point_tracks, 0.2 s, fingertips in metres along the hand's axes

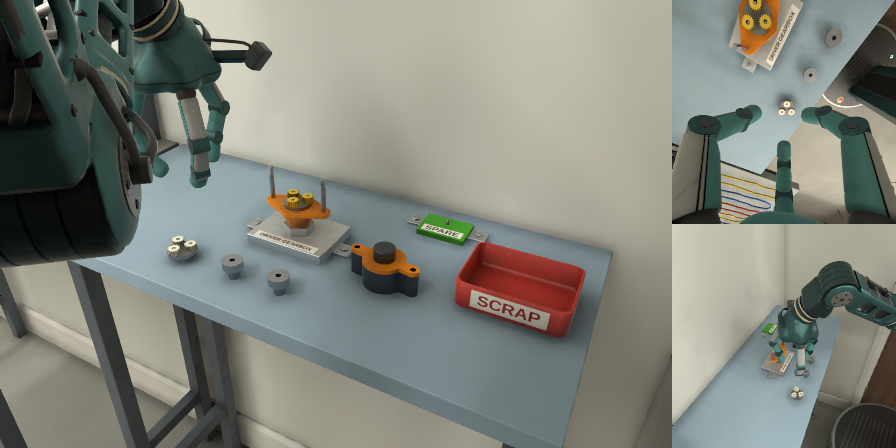R -169 -69 631, 1 85 52, -49 46 -74, 52, tips 0 -39 153, 28 16 153, -27 16 153. Base. Camera 393, -1 -85 -52
0: (169.0, 56.0, 0.569)
1: (207.8, 150.7, 0.658)
2: (164.2, 174.7, 0.605)
3 thumb: (0.000, -0.039, 0.153)
4 index: (0.028, 0.016, 0.153)
5 middle: (-0.027, 0.016, 0.153)
base: (0.000, 0.000, 0.000)

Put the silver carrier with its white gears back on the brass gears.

0: (157.8, 62.8, 0.569)
1: (195.1, 158.1, 0.655)
2: (156.7, 179.2, 0.609)
3 thumb: (0.000, -0.036, 0.152)
4 index: (0.022, 0.013, 0.151)
5 middle: (-0.022, 0.013, 0.151)
